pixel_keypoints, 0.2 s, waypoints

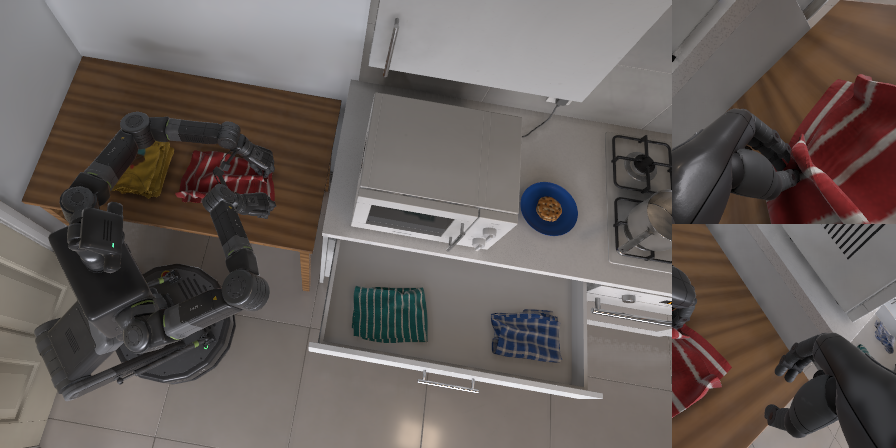R -256 -47 1608, -5 34 94, 95 -27 15, 35, tips 16 22 125, 24 72 125, 6 72 126, -10 40 66, -22 39 59. L -269 -189 1801, -3 34 94, -96 -27 7, 3, tips 17 -35 125, 21 -55 126, 4 -52 126, -13 -48 122, -28 -50 110. Base. Camera 2441, 5 -34 -94

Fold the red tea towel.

R419456500416480500429475500t500499500i500500500m500500500r500500499l500500500 L422400502424422502428424502t499489497i499506498m500503498r500501500l500501500 B500500500
